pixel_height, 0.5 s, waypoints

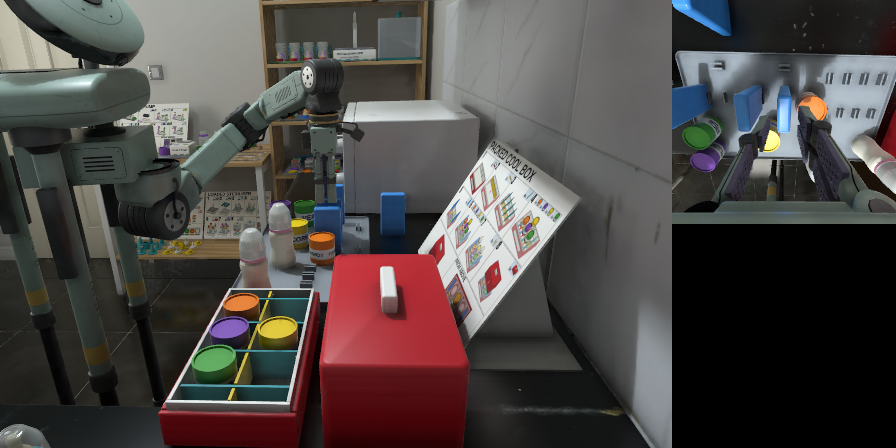R -30 299 1001, 0 100 0, -4 0 -100, 35. Base. Camera 451, -1 35 94, 100 3 0

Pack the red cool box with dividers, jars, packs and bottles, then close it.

R327216091499502500501 B500500500
